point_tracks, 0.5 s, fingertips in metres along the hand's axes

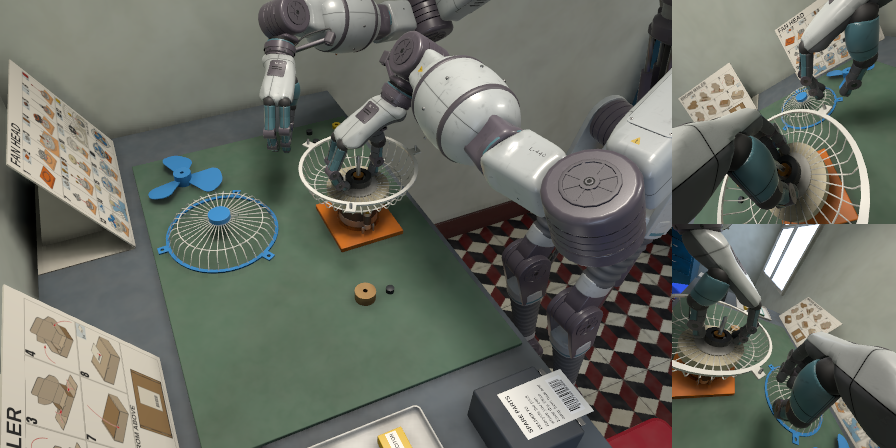R -109 -178 1205, 0 86 52, -19 51 -84, 28, tips 21 34 153, 33 82 154, 9 83 154. L 42 -101 1148, 1 72 69, 86 -36 36, 51, tips 21 -21 154, 34 -92 155, 9 -93 154. Base. Camera 844, -2 -73 -68
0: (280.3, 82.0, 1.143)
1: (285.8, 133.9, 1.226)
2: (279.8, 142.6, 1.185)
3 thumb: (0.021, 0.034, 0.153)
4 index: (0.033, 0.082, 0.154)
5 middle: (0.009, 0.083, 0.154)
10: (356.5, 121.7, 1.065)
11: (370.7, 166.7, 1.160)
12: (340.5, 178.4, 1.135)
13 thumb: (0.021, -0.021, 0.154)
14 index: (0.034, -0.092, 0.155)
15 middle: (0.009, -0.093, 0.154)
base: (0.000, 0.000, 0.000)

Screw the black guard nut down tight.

0: (280.6, 82.2, 1.143)
1: (286.2, 134.1, 1.225)
2: (280.1, 142.9, 1.184)
3 thumb: (0.022, 0.035, 0.153)
10: (356.6, 122.0, 1.065)
11: (366.6, 169.1, 1.156)
12: (345.4, 177.3, 1.138)
13 thumb: (0.021, -0.028, 0.152)
14 index: (0.034, -0.082, 0.154)
15 middle: (0.009, -0.084, 0.154)
